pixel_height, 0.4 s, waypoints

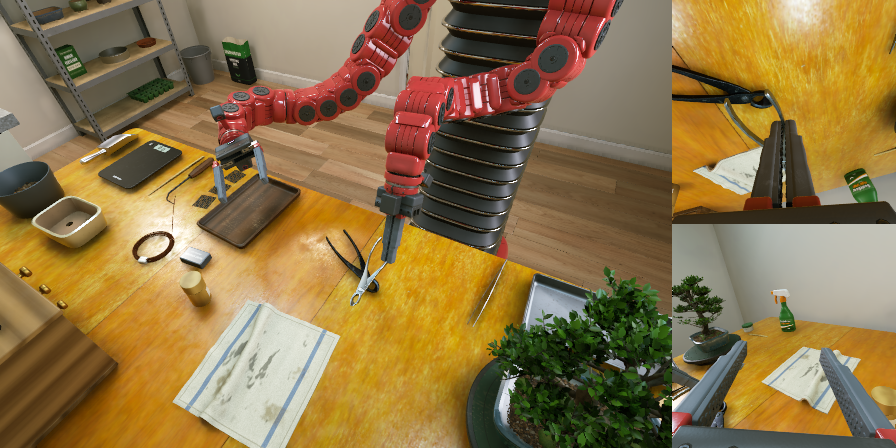R -214 450 555, 27 7 -96, -93 28 -24, 80. L 69 578 470, -17 89 -42, 77 -14 -62, 3. Camera 679, -5 71 70, 100 7 0

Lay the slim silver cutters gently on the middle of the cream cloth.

R264200214498477517434 L385267112502560487497
